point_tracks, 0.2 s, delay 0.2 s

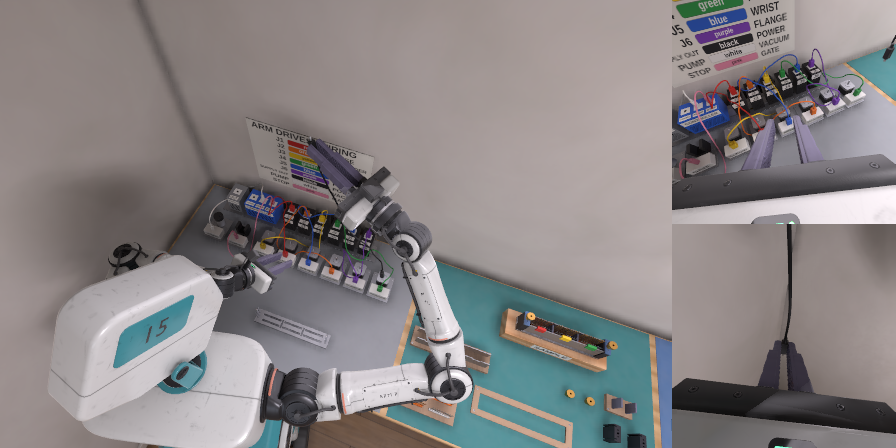R -38 -148 741, -70 -70 16, -70 61 -38, 11. L -165 113 1168, 48 -16 86, 78 54 -34, 32. Base. Camera 1274, 3 -51 -86
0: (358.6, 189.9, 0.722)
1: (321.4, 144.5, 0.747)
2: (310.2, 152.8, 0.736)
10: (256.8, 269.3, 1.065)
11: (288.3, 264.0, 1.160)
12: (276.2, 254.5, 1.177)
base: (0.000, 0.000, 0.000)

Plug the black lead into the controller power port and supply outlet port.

0: (362.3, 189.0, 0.721)
1: (323.7, 144.0, 0.743)
2: (316.4, 149.3, 0.735)
10: (271.9, 289.9, 1.074)
11: (304.2, 282.2, 1.162)
12: (292.9, 271.3, 1.179)
